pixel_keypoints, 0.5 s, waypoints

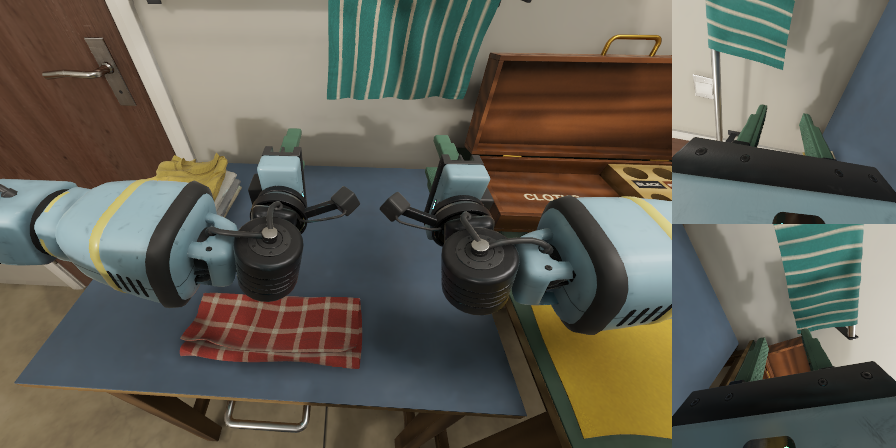R 157 -101 443, 5 -73 68, -1 -68 -73, 47. L -63 -114 450, 4 -73 68, 0 68 73, 47. Base. Head 3 46. Camera 1242, 0 -70 -72

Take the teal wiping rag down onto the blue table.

R618482499 L446468501 B531452500
